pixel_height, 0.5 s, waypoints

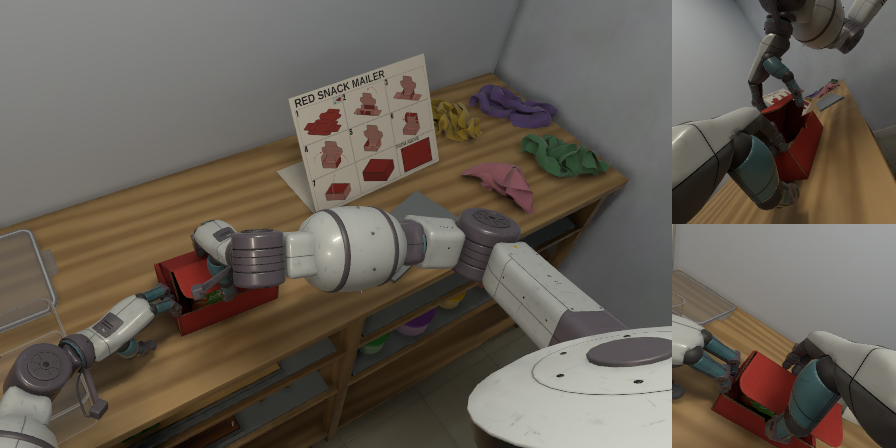R -147 883 644, -8 99 14, -50 -16 85, 88, tips 21 4 153, 30 113 154, 6 113 154. L -246 964 562, 28 85 45, -45 53 -72, 58, tips 22 -19 153, 30 -97 155, 6 -97 154. Base. Camera 1034, 7 75 66, 100 -10 0

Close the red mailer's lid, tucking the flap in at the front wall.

R214271148499500499498t500500500i500497500m500497500 L159329059497500502485t500500500i499516497m500500500
